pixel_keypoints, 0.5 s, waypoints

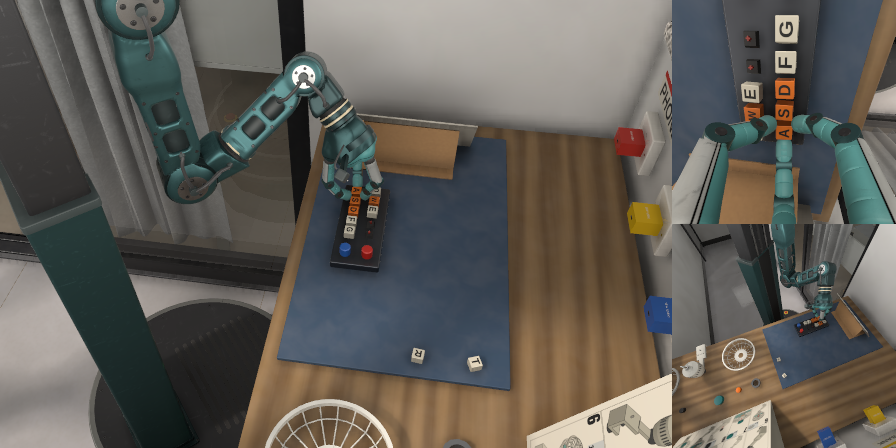R 37 -64 1235, 13 67 73, -79 -38 49, 19, tips 0 -18 152, 16 9 152, -15 9 152. Base. Camera 932, -1 -66 -75

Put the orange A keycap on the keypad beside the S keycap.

R511372500530453498509440502t500496500i504503500m497501500 B500500500
